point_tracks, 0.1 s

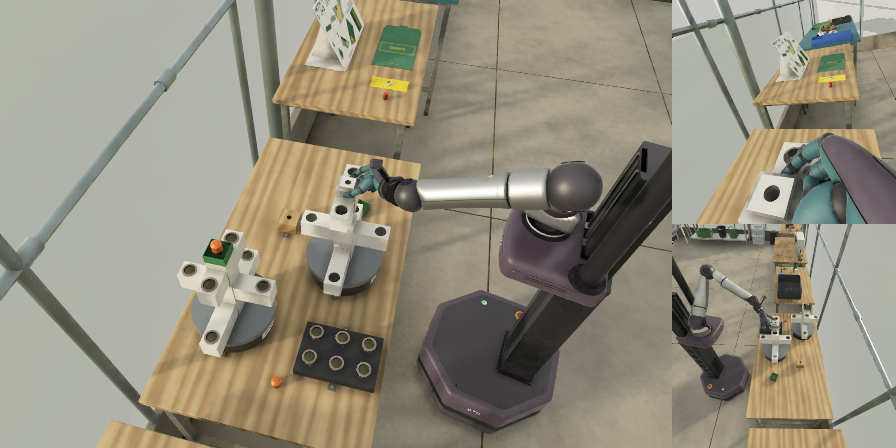R 41 -107 1308, -75 26 61, 25 -74 63, 35, tips 15 12 124, 16 79 125, 6 45 63, -10 43 56, -22 41 51. Base. Camera 1359, 2 -63 -78
0: (385.2, 170.0, 1.235)
1: (347.4, 191.1, 1.291)
2: (352.0, 177.4, 1.325)
3: (0.015, 0.012, 0.124)
4: (0.016, 0.079, 0.125)
5: (0.006, 0.045, 0.063)
6: (-0.010, 0.043, 0.056)
7: (-0.022, 0.041, 0.051)
base: (0.000, 0.000, 0.000)

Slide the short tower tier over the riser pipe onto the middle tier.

0: (383.4, 183.2, 1.274)
1: (347.4, 201.2, 1.335)
2: (350.7, 191.4, 1.360)
3: (0.016, 0.031, 0.121)
4: (0.017, 0.062, 0.122)
5: (0.006, 0.044, 0.063)
7: (-0.021, 0.040, 0.052)
